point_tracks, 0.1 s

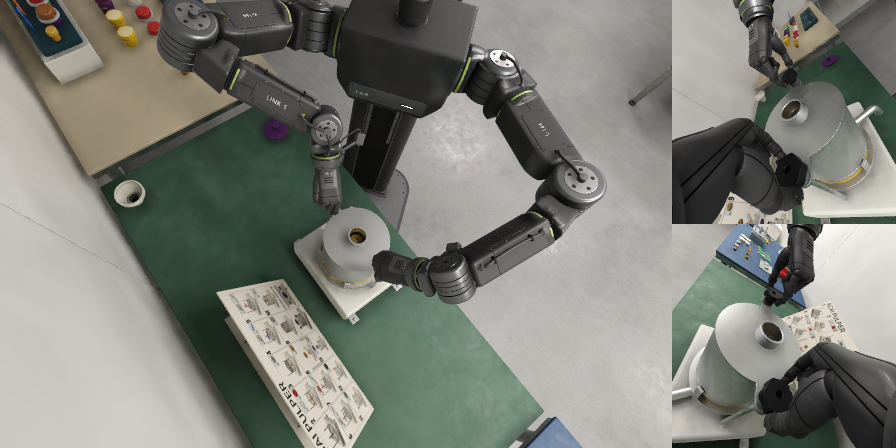R -10 -49 900, -7 35 93, 12 93 -34, 21, tips 10 15 104, 12 60 105, 5 38 53, -9 36 47, -18 35 43. L 112 103 849, -8 35 93, 88 47 -10, 20, tips 11 -18 104, 11 -63 105, 5 -38 52, -8 -35 47, -18 -35 43. Base. Camera 1844, 7 -36 -93
0: (334.1, 179.1, 0.788)
1: (329.7, 194.6, 0.907)
2: (331.7, 210.3, 0.893)
3: (0.010, 0.015, 0.104)
4: (0.012, 0.060, 0.105)
5: (0.005, 0.038, 0.053)
6: (-0.009, 0.036, 0.047)
7: (-0.018, 0.035, 0.043)
10: (397.4, 254.2, 0.737)
11: (393.1, 273.5, 0.847)
12: (377.0, 264.8, 0.851)
13: (0.011, -0.018, 0.104)
14: (0.011, -0.063, 0.105)
15: (0.005, -0.038, 0.052)
16: (-0.008, -0.035, 0.047)
17: (-0.018, -0.035, 0.043)
base: (0.000, 0.000, 0.000)

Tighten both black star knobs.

0: (336.8, 178.9, 0.788)
1: (330.5, 194.7, 0.907)
2: (334.7, 210.5, 0.893)
3: (0.011, 0.015, 0.104)
4: (0.013, 0.060, 0.105)
5: (0.005, 0.037, 0.053)
6: (-0.009, 0.035, 0.047)
7: (-0.017, 0.034, 0.043)
10: (399.0, 253.7, 0.736)
11: (395.2, 272.2, 0.847)
12: (377.6, 265.2, 0.849)
13: (0.011, -0.016, 0.104)
14: (0.012, -0.063, 0.105)
17: (-0.018, -0.034, 0.044)
